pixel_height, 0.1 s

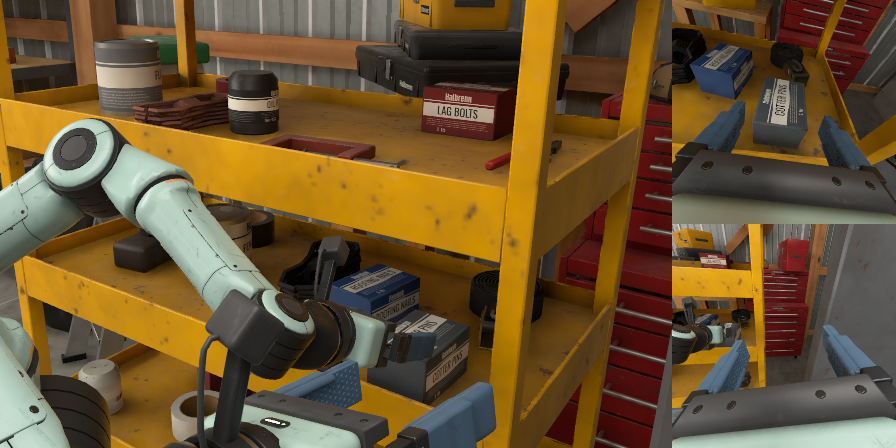R 47 249 385, 67 7 74, 73 -24 -64, 94. L 68 398 757, 56 37 74, 80 0 -60, 94. Camera 504, 0 33 94, 100 -1 0

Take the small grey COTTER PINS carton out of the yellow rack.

L389333102499500501500
